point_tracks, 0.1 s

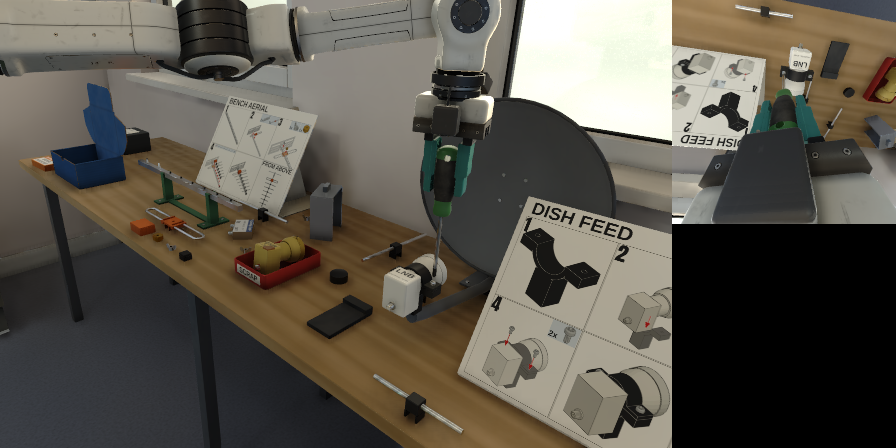R 155 -57 703, -3 92 39, -90 -19 40, 33. Base. Camera 526, 2 -92 -39
0: (454.0, 96.4, 0.656)
1: (462.6, 185.7, 0.692)
2: (425.9, 179.7, 0.713)
base: (0.000, 0.000, 0.000)

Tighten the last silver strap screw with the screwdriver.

0: (453.5, 97.2, 0.656)
1: (450.2, 183.3, 0.704)
2: (436.4, 183.3, 0.702)
